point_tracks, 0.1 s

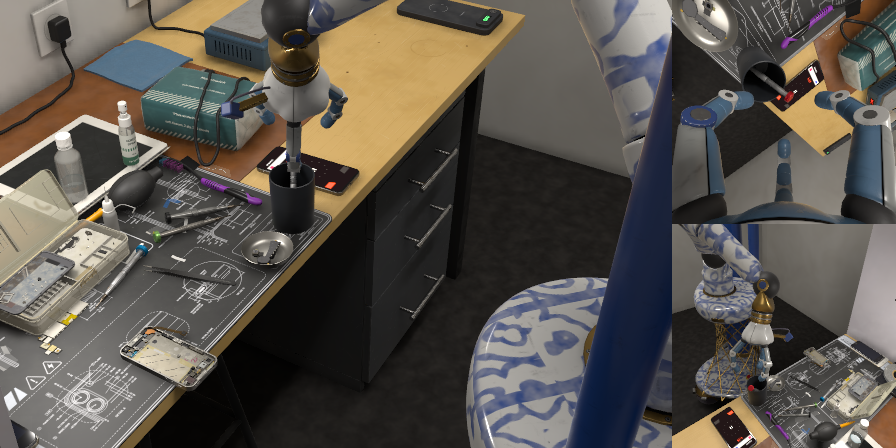R -54 -126 1242, -2 44 90, 5 -89 45, 76, tips 0 -46 146, 41 23 145, -38 22 145. Camera 822, 0 -79 -62
0: (294.8, 81.3, 1.134)
1: (293.9, 161.8, 1.220)
2: (298.8, 103.2, 1.263)
3: (0.000, -0.046, 0.146)
4: (0.041, 0.023, 0.145)
5: (-0.038, 0.022, 0.145)

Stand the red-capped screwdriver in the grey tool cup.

0: (309.4, 78.0, 1.106)
1: (304.2, 165.6, 1.193)
2: (310.5, 86.6, 1.241)
3: (0.000, -0.059, 0.147)
4: (0.052, 0.030, 0.147)
5: (-0.052, 0.030, 0.147)
